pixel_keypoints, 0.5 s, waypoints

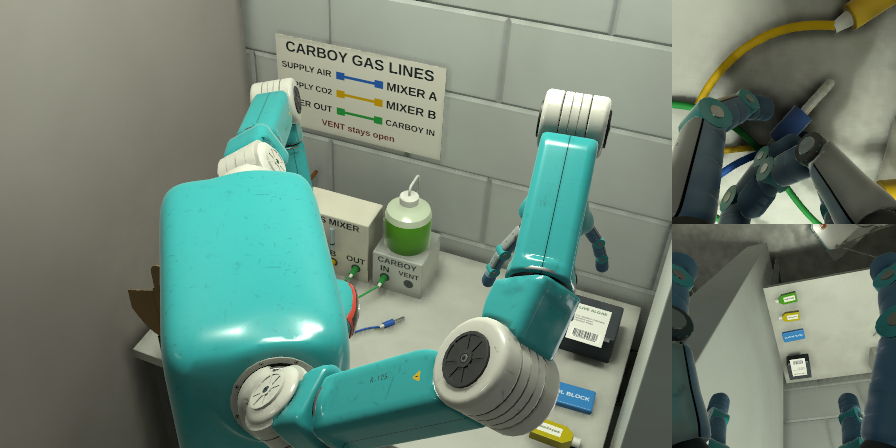R 259 58 1062, 1 78 63, -17 -62 77, 126, tips 0 -73 123, 72 0 123, 0 72 123, -72 0 123. L -81 148 2053, -5 66 75, -35 -72 60, 0, tips 0 -23 79, 18 0 123, 0 6 96, -18 0 123. Base. Camera 1426, -2 -78 -63

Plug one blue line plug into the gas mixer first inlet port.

R722453500 L469550498465587501468598501t500500506i500500500m500508487r500500500
